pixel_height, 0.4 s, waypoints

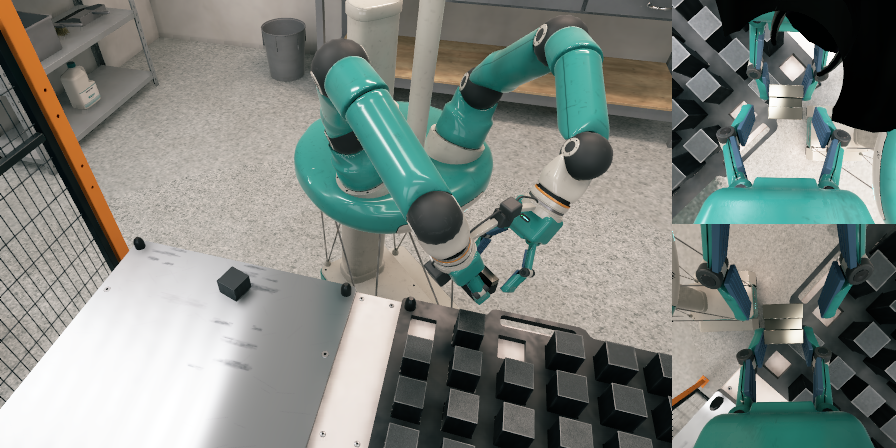R 221 639 505, 41 89 22, 48 0 -88, 45. L 257 622 522, -49 83 -26, -47 -1 88, 74. Camera 747, -1 70 72, 100 1 0

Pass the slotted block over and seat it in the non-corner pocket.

R469282110500500500490 L487273118499500500500
